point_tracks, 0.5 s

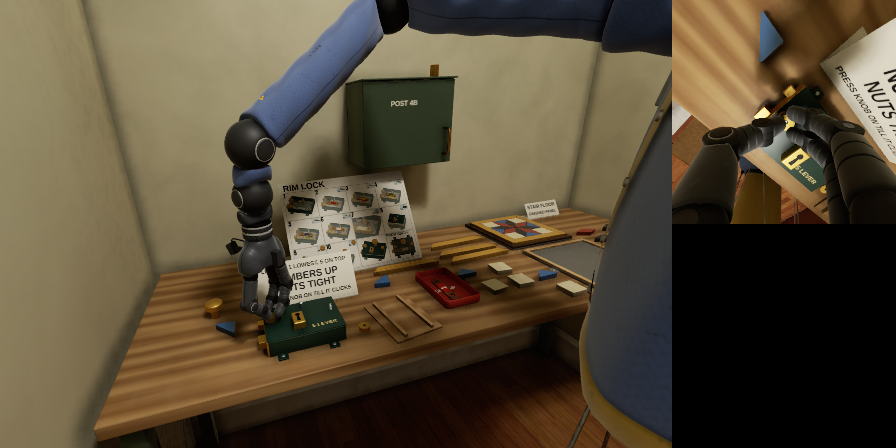R -147 191 728, 5 94 34, 48 -32 82, 0, tips 0 -9 172, 15 12 176, -15 14 176. Base. Camera 484, -5 -94 -34
0: (260.9, 260.8, 0.686)
1: (264.7, 312.6, 0.719)
2: (270.6, 307.7, 0.736)
3: (0.000, -0.009, 0.172)
4: (0.015, 0.012, 0.176)
5: (-0.015, 0.014, 0.176)
base: (0.000, 0.000, 0.000)

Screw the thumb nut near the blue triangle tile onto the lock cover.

0: (261.5, 262.2, 0.690)
1: (263.6, 311.5, 0.730)
2: (272.7, 311.0, 0.731)
3: (0.000, 0.019, 0.155)
4: (0.015, -0.014, 0.163)
5: (-0.015, -0.013, 0.162)
